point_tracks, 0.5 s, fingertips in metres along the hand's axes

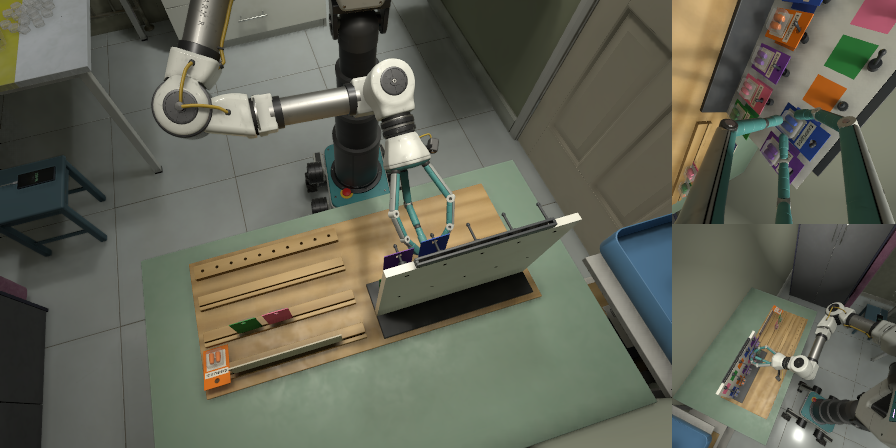R 167 36 740, 26 96 14, 12 11 -99, 27, tips 0 -9 200, 22 12 201, -22 12 201. Base. Camera 889, -4 -44 -90
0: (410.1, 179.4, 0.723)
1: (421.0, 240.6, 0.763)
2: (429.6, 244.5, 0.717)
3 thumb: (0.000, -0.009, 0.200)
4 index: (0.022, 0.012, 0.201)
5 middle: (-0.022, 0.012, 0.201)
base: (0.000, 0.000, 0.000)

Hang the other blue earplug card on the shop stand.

0: (410.5, 182.8, 0.724)
1: (421.3, 243.7, 0.763)
2: (430.2, 247.8, 0.717)
4 index: (0.025, 0.013, 0.201)
5 middle: (-0.025, 0.013, 0.201)
